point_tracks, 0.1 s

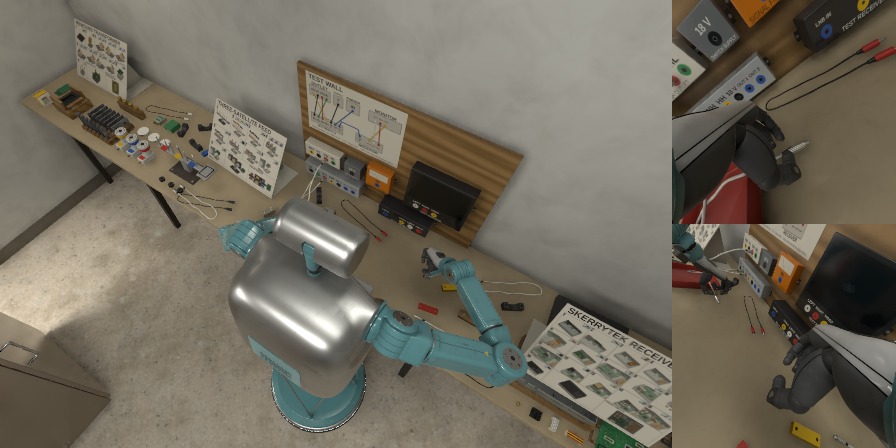R 312 155 1371, -27 51 82, 3 -84 54, 11, tips 18 29 107, 17 66 108, 7 43 74. L -29 9 1652, 8 57 81, -46 75 -48, 10, tips 18 -29 106, 17 -65 107, 7 -43 74. Base. Camera 1418, 1 -54 -84
0: (438.3, 251.2, 1.274)
1: (422.4, 270.2, 1.363)
2: (421.6, 262.5, 1.380)
3: (0.018, 0.029, 0.107)
4: (0.017, 0.066, 0.108)
5: (0.007, 0.043, 0.074)
10: (325.3, 208.3, 1.554)
11: (326.5, 227.8, 1.644)
12: (329.8, 222.5, 1.659)
13: (0.018, -0.029, 0.106)
14: (0.017, -0.065, 0.107)
15: (0.007, -0.043, 0.074)
base: (0.000, 0.000, 0.000)

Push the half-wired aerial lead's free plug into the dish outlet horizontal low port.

0: (438.3, 251.1, 1.274)
1: (422.3, 270.2, 1.363)
2: (421.5, 262.4, 1.380)
3: (0.017, 0.029, 0.106)
4: (0.017, 0.065, 0.108)
5: (0.007, 0.044, 0.073)
10: (325.4, 210.1, 1.563)
11: (327.0, 228.8, 1.655)
12: (329.6, 224.6, 1.666)
13: (0.018, -0.034, 0.106)
14: (0.017, -0.061, 0.107)
